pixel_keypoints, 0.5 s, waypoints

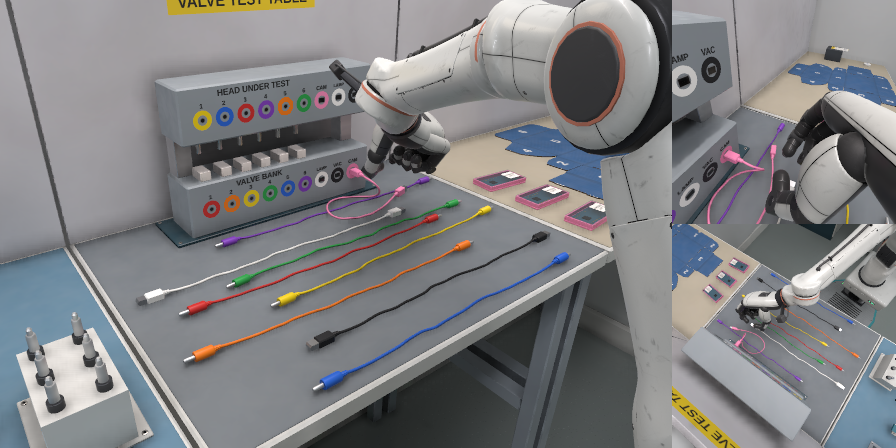R 93 -107 1013, -27 56 79, 73 -42 54, 9, tips 24 44 155, 25 89 157, 9 61 105, -14 57 94, -30 56 85. Base. Camera 1312, 1 -89 -45

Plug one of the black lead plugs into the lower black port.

R573361420540458379544447397t500500501i500499500m500500500r500500500l500500499 B500500500
